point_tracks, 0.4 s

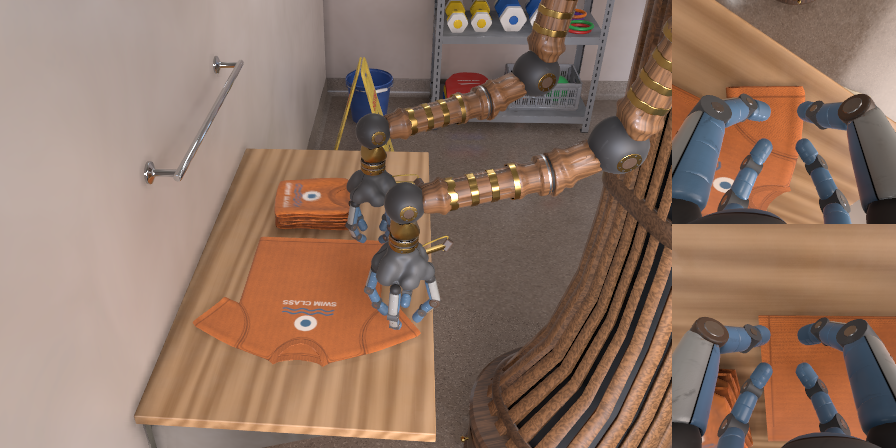R 94 17 1743, 3 82 57, -77 39 -51, 50, tips 0 -35 179, 35 0 179, 0 35 179, -35 0 179. L 142 190 1493, 3 82 57, 95 17 -28, 50, tips 0 35 179, 35 0 179, 0 -35 179, -35 0 179. Base. Camera 1080, -3 -82 -57
0: (372.0, 189.8, 1.674)
1: (382.0, 224.4, 1.761)
2: (361.6, 235.2, 1.725)
3: (0.000, -0.035, 0.179)
4: (0.035, 0.000, 0.179)
5: (0.000, 0.035, 0.179)
6: (-0.035, 0.000, 0.179)
10: (401.7, 267.4, 1.424)
11: (415.7, 313.6, 1.483)
12: (384.7, 307.2, 1.503)
13: (0.000, 0.035, 0.179)
14: (0.035, 0.000, 0.179)
15: (0.000, -0.035, 0.179)
16: (-0.035, 0.000, 0.179)
base: (0.000, 0.000, 0.000)

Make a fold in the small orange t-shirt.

0: (371.7, 192.4, 1.682)
1: (381.5, 226.8, 1.768)
2: (361.3, 237.5, 1.732)
4: (0.035, 0.000, 0.178)
5: (0.000, 0.035, 0.178)
6: (-0.035, 0.000, 0.178)
10: (400.8, 269.6, 1.433)
11: (414.8, 315.5, 1.492)
12: (383.8, 309.0, 1.512)
